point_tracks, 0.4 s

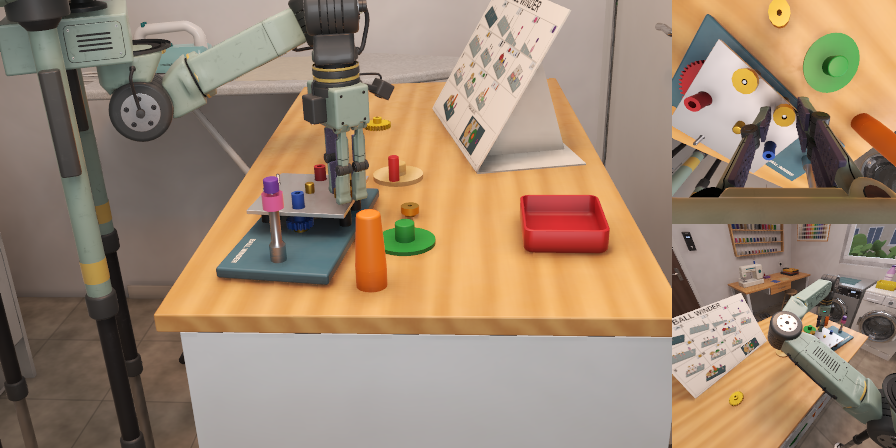R 10 -56 1122, 6 92 39, 48 32 -82, 33. Base. Camera 473, -6 -92 -40
0: (336.9, 101.0, 1.075)
1: (333.4, 178.4, 1.144)
2: (351.4, 188.6, 1.101)
base: (0.000, 0.000, 0.000)

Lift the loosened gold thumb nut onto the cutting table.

0: (337.2, 101.5, 1.075)
1: (350.1, 177.7, 1.144)
2: (334.2, 190.3, 1.101)
